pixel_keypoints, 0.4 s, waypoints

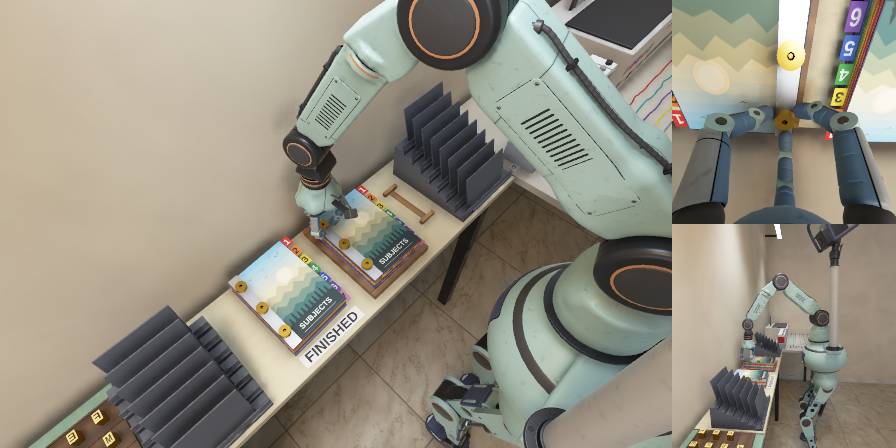R -29 -2 895, 6 56 82, -96 27 -12, 31, tips 0 -23 146, 21 8 146, -20 14 147. Base. Camera 803, -6 -57 -82

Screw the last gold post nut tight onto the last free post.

R481446500506488503466506497t500478500i518514500m481509500
